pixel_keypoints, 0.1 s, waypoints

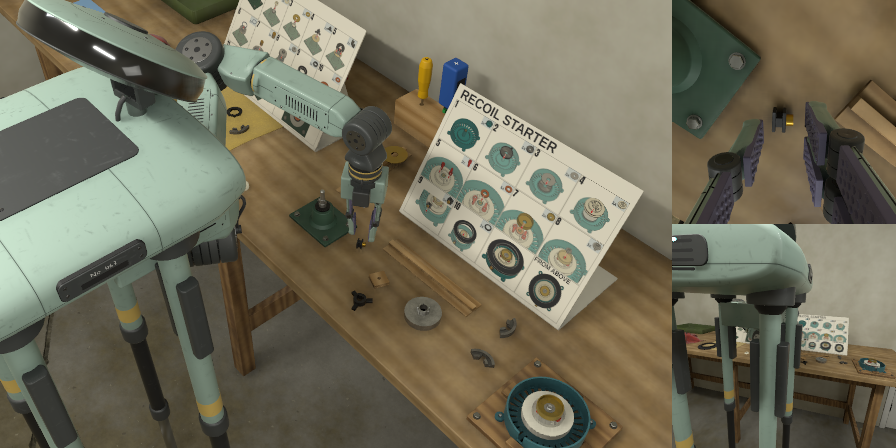R 54 6 1550, -1 70 71, 98 14 -13, 29. Base. Camera 1163, 0 -70 -71

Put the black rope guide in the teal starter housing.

R527446507514508507537513507 B500500500
